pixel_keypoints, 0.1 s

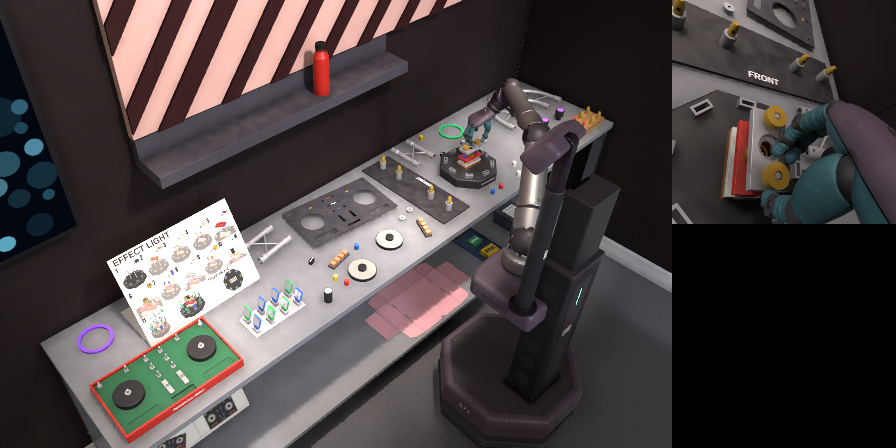R 556 -330 2532, 1 74 68, -97 17 -17, 32, tips 15 23 124, 24 70 125, 7 71 126, -10 40 66, -21 39 60. Base. Camera 1588, -1 -75 -67

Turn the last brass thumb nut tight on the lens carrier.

R644336500646372502632378498t500500500i500501500m500500499r500500500l501500499 B500500500
